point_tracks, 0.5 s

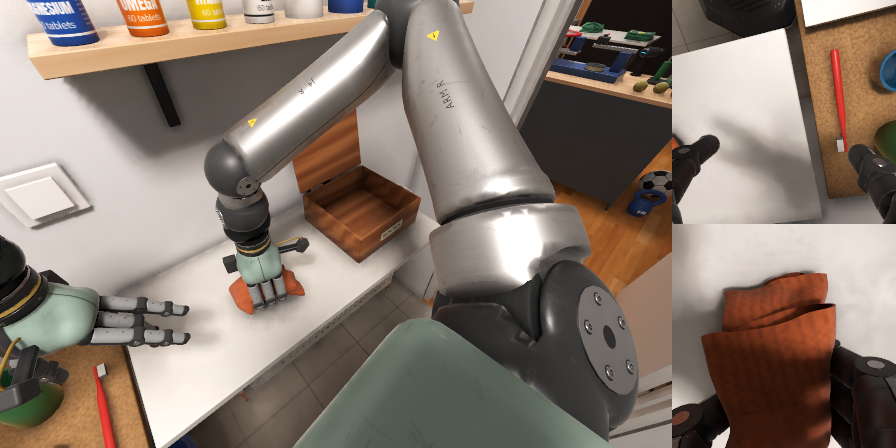R -144 142 584, -1 72 69, 40 64 -66, 13, tips 0 -18 142, 23 12 145, 0 13 145, -23 12 144. L -316 182 380, 4 71 71, -92 30 -25, 100, tips 0 60 145, 23 -103 129, 0 -58 147, -23 -102 129. Base. Camera 1366, 0 -72 -69
0: (256.2, 253.4, 0.501)
1: (265.2, 283.8, 0.595)
2: (269.0, 296.3, 0.573)
3: (0.000, -0.018, 0.142)
4: (0.023, 0.012, 0.145)
5: (0.000, 0.013, 0.145)
6: (-0.023, 0.012, 0.144)
10: (35.4, 313.7, 0.295)
11: (54.6, 374.0, 0.365)
12: (152.6, 337.8, 0.395)
13: (0.000, 0.060, 0.145)
14: (0.023, -0.103, 0.129)
15: (0.000, -0.058, 0.147)
16: (-0.023, -0.102, 0.129)
base: (0.000, 0.000, 0.000)

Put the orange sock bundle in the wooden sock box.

0: (254.8, 249.8, 0.494)
1: (264.0, 280.5, 0.589)
2: (268.1, 294.2, 0.565)
3: (0.000, -0.022, 0.144)
4: (0.023, 0.011, 0.146)
5: (0.000, 0.012, 0.146)
6: (-0.023, 0.011, 0.146)
10: (35.2, 313.8, 0.295)
11: (54.1, 374.2, 0.365)
12: (152.9, 337.7, 0.395)
14: (0.023, -0.103, 0.128)
